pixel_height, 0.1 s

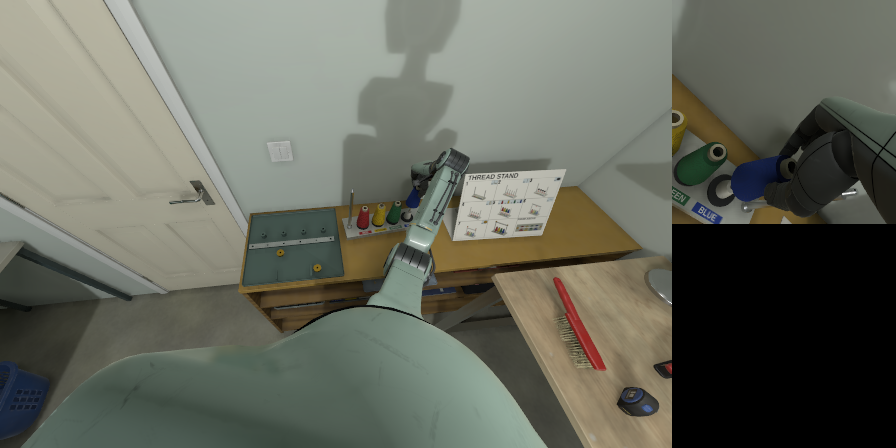R 336 654 657, 16 99 3, -20 0 98, 20, tips 20 28 149, 21 81 150, 8 54 76, -13 52 68. Base. Head 24 54. Camera 865, 0 81 59, 100 0 0

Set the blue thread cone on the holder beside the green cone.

R417189208499500500485t502516497i502485496m500500500r500500500 B500500500
